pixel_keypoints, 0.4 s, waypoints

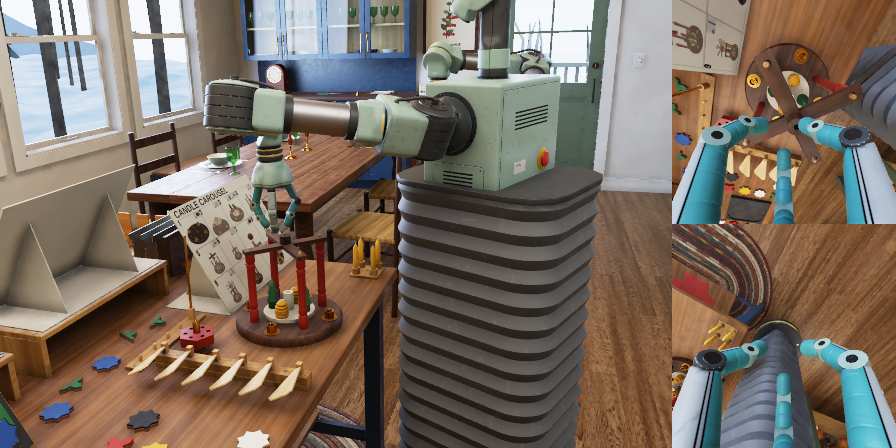R 304 -251 1822, 3 95 30, 96 6 -29, 44, tips 0 -30 146, 26 15 147, -26 15 147. L -139 -2 1414, 6 95 30, 86 -20 47, 40, tips 0 28 147, 24 -14 146, -24 -14 147. Base. Camera 672, -3 -95 -30

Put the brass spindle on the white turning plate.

R600313500587374501611374499t500499500i500500499m500500500 L362417506381489505353495508t500499500i500500500m500500500 B500500500
